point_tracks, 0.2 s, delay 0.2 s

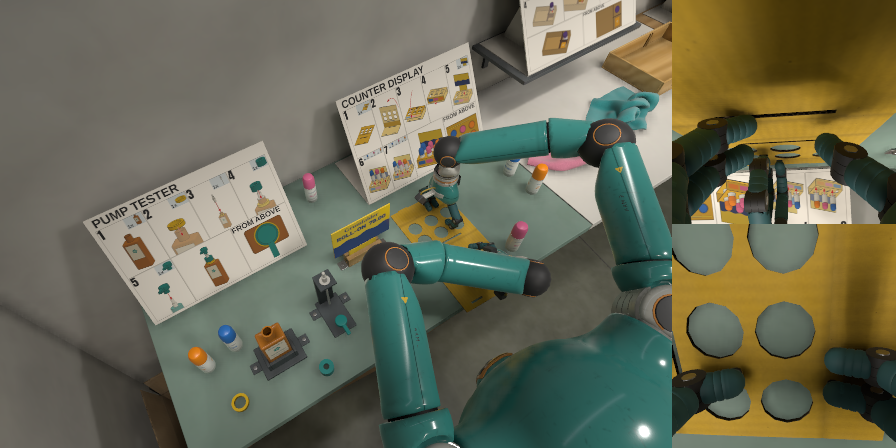R 282 -21 1135, 10 61 79, -50 -65 57, 48, tips 0 -33 130, 12 32 131, -12 32 131. L 318 77 1038, -26 -12 96, -93 31 -21, 40, tips 0 30 145, 12 -26 146, -12 -29 146. Base. Camera 945, -7 -57 -82
0: (443.4, 185.1, 1.040)
1: (446.9, 223.3, 1.115)
2: (431.0, 207.3, 1.154)
3: (0.000, -0.033, 0.130)
4: (0.012, 0.032, 0.131)
5: (-0.012, 0.032, 0.131)
10: (493.1, 264.4, 0.923)
11: (452.5, 258.0, 1.032)
12: (473.5, 250.2, 1.044)
13: (0.000, 0.030, 0.145)
14: (0.012, -0.026, 0.146)
15: (-0.012, -0.029, 0.146)
base: (0.000, 0.000, 0.000)

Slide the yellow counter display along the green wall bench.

0: (437.8, 174.8, 1.042)
1: (442.9, 214.2, 1.114)
2: (427.2, 199.3, 1.154)
4: (0.012, 0.031, 0.132)
5: (-0.012, 0.031, 0.132)
10: (495.1, 262.0, 0.913)
11: (453.3, 256.3, 1.021)
12: (475.5, 248.2, 1.035)
14: (0.012, -0.031, 0.147)
